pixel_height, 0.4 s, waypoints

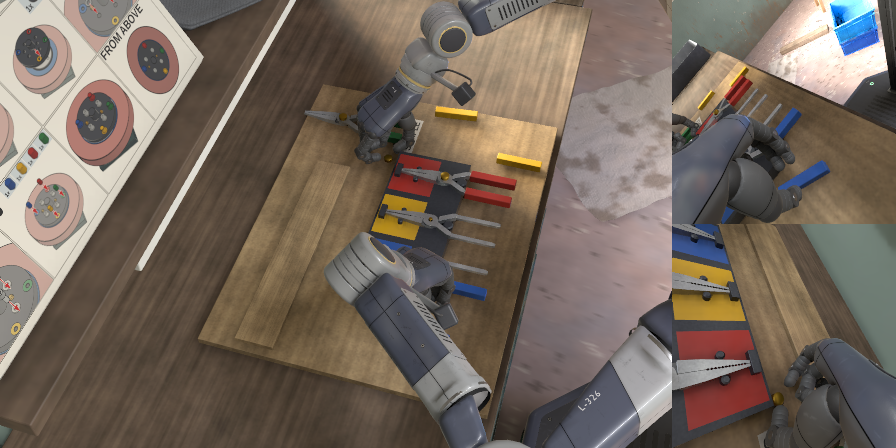R 31 1077 1032, 0 100 1, -89 1 -45, 12, tips 17 28 106, 18 66 107, 6 43 74, -10 40 66, -21 39 60. L 73 1041 697, 0 100 -1, -63 0 -77, 24, tips 15 -28 125, 23 -66 125, 7 -66 126, -10 -40 66, -21 -39 59. Base. Camera 1094, -4 77 64, 100 5 0

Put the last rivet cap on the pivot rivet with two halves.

R385159009500500500501t500500500i500501500m501500500r500500500l500500500 L425312054t500500500i500500500m500500500r500500500l500500500 B500500500
